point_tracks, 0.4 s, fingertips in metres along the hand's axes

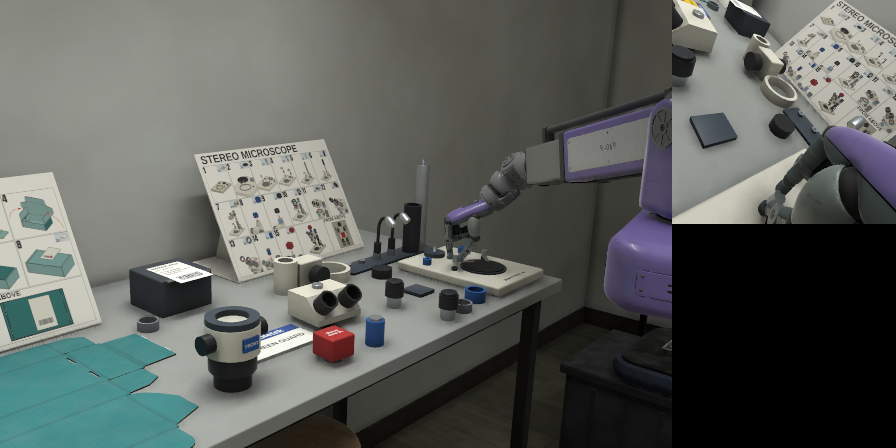R 272 69 1680, -9 98 18, -97 -13 22, 0, tips 16 41 121, 16 63 122, 7 33 70, -8 28 64, -17 31 57. Base. Camera 530, 3 -97 -24
0: (463.0, 201.0, 1.659)
1: (461.1, 254.5, 1.678)
2: (452.2, 253.3, 1.682)
3 thumb: (0.016, 0.041, 0.121)
4 index: (0.016, 0.063, 0.122)
5 middle: (0.007, 0.033, 0.070)
6 ring: (-0.008, 0.028, 0.064)
7 little: (-0.017, 0.031, 0.057)
base: (0.000, 0.000, 0.000)

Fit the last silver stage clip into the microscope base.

0: (463.1, 201.8, 1.660)
1: (460.6, 255.3, 1.678)
2: (451.7, 254.0, 1.682)
3 thumb: (0.018, 0.054, 0.115)
4 index: (0.017, 0.050, 0.119)
6 ring: (-0.008, 0.029, 0.063)
7 little: (-0.016, 0.031, 0.058)
